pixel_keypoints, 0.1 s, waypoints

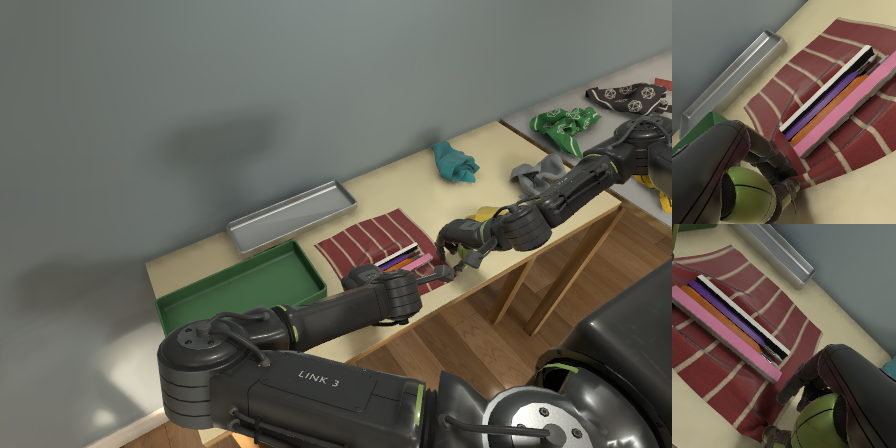R 248 83 873, 2 67 74, -60 -59 54, 13, tips 15 27 125, 16 66 125, 6 44 74, -10 40 66, -22 39 59. L 70 160 816, 2 67 74, 38 69 -62, 0, tips 21 -49 121, 22 -60 126, 6 -44 120, -11 -43 56, -22 -41 51. Base. Camera 1515, -2 -68 -74

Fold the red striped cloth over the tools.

R624502501617561503607550499t500500500i500500500m501500500r500500500l500500500 Lt499475485i498521491m498505496r500500500l501500500 B500499500
